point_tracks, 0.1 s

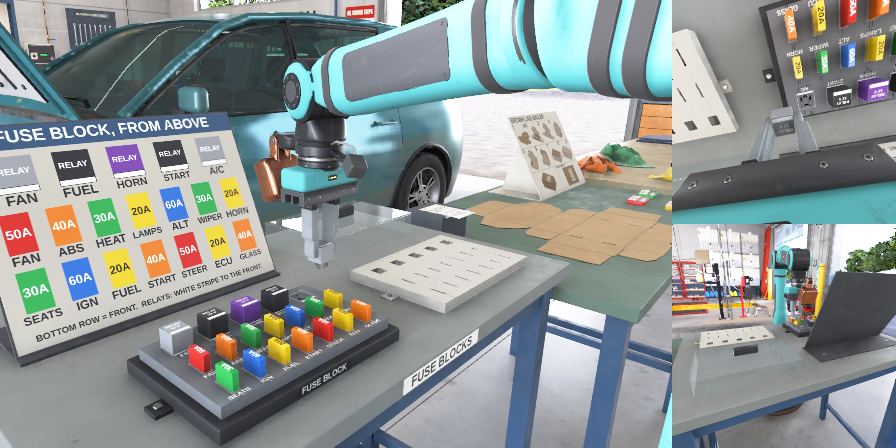R -23 33 782, -1 96 28, -68 21 -71, 27. Camera 354, 1 -96 -28
0: (319.3, 164.8, 0.747)
1: (330.2, 241.4, 0.798)
2: (308.2, 248.8, 0.765)

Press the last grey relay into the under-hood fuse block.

0: (300.6, 181.1, 0.726)
1: (306.2, 261.3, 0.767)
2: (296.1, 264.8, 0.753)
